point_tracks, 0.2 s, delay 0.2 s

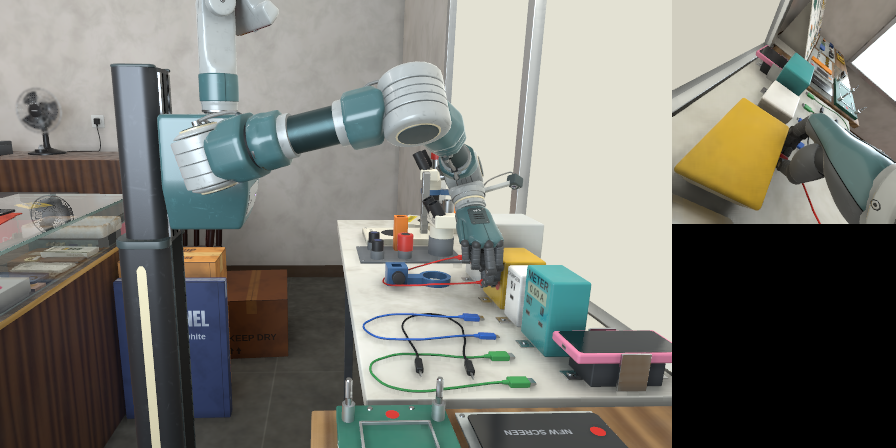R 290 104 918, 7 97 23, 4 23 -97, 4, tips 14 38 124, 21 58 125, 7 57 124, -10 43 56, -22 42 51. Base. Camera 358, 1 -97 -22
0: (486.7, 216.3, 0.890)
1: (484.4, 275.3, 0.930)
2: (488.7, 279.6, 0.906)
3: (0.014, 0.038, 0.124)
4: (0.021, 0.058, 0.125)
5: (0.007, 0.057, 0.124)
6: (-0.010, 0.043, 0.056)
7: (-0.022, 0.042, 0.051)
base: (0.000, 0.000, 0.000)

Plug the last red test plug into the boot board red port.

0: (490.6, 216.1, 0.893)
1: (490.8, 275.1, 0.930)
2: (494.6, 278.6, 0.911)
3: (0.021, 0.079, 0.099)
4: (0.019, 0.035, 0.114)
5: (0.005, 0.036, 0.112)
6: (-0.010, 0.042, 0.056)
7: (-0.021, 0.042, 0.051)
